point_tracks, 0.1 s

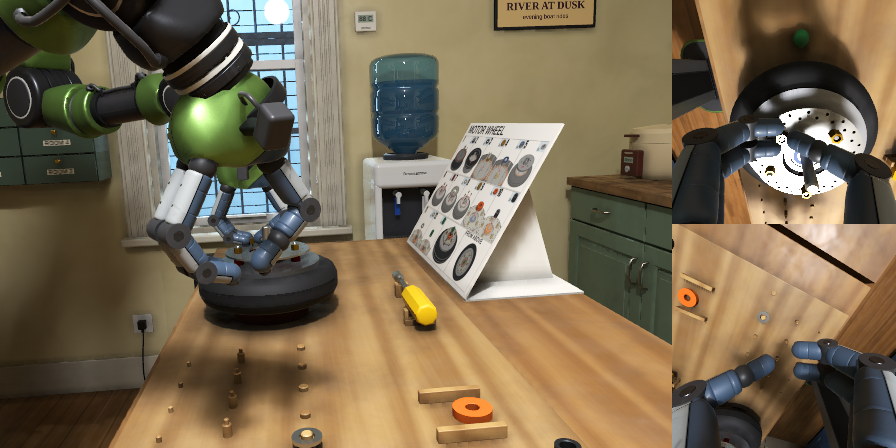R -71 41 428, 4 98 18, -81 14 -58, 16, tips 0 -17 130, 12 16 131, -12 16 131. L -125 31 835, 4 98 18, 100 -3 -5, 3, tips 0 11 129, 12 -9 130, -12 -9 130. Base. Camera 284, -4 -98 -18
0: (230.6, 117.0, 0.407)
1: (262.8, 271.9, 0.439)
2: (220.6, 281.0, 0.418)
3: (0.000, -0.017, 0.130)
4: (0.012, 0.016, 0.131)
5: (-0.012, 0.016, 0.131)
10: (246.4, 163.3, 0.814)
11: (259.3, 243.7, 0.835)
12: (243.7, 244.1, 0.836)
13: (0.000, 0.011, 0.129)
14: (0.012, -0.009, 0.130)
15: (-0.012, -0.009, 0.130)
base: (0.000, 0.000, 0.000)

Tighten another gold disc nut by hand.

0: (230.2, 117.0, 0.407)
1: (262.8, 271.8, 0.439)
2: (219.9, 281.1, 0.418)
4: (0.012, 0.015, 0.131)
10: (246.1, 162.2, 0.814)
11: (261.0, 241.2, 0.844)
12: (241.9, 244.3, 0.828)
13: (0.000, 0.015, 0.130)
14: (0.012, -0.014, 0.130)
15: (-0.012, -0.013, 0.130)
